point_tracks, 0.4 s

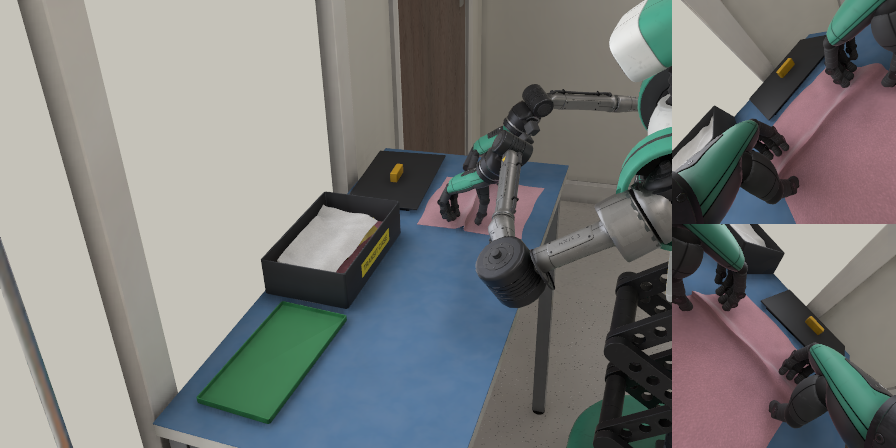R 363 -104 1819, 6 87 49, -99 -2 15, 40, tips 15 19 124, 21 74 125, 4 74 125, -12 75 122, -28 76 110. L 289 -18 1680, 5 86 50, 78 28 -56, 40, tips 15 -19 124, 21 -75 125, 4 -74 125, -12 -75 121, -27 -77 109. Base. Camera 849, -8 -87 -49
0: (488.7, 133.0, 1.761)
1: (499.5, 179.8, 1.815)
2: (473.9, 179.6, 1.824)
3: (0.015, 0.019, 0.124)
4: (0.021, 0.074, 0.125)
5: (0.004, 0.074, 0.125)
6: (-0.012, 0.075, 0.122)
7: (-0.028, 0.076, 0.110)
10: (467.7, 165.9, 1.620)
11: (477.9, 218.5, 1.663)
12: (454.0, 211.2, 1.697)
13: (0.015, -0.019, 0.124)
14: (0.021, -0.075, 0.125)
15: (0.004, -0.074, 0.125)
16: (-0.012, -0.075, 0.121)
17: (-0.027, -0.077, 0.109)
base: (0.000, 0.000, 0.000)

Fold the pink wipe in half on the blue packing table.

0: (488.3, 134.1, 1.762)
1: (499.5, 180.6, 1.816)
2: (473.9, 180.5, 1.825)
4: (0.021, 0.075, 0.125)
10: (467.8, 167.1, 1.621)
11: (478.0, 219.7, 1.664)
12: (454.2, 212.3, 1.698)
13: (0.015, -0.020, 0.124)
16: (-0.013, -0.074, 0.121)
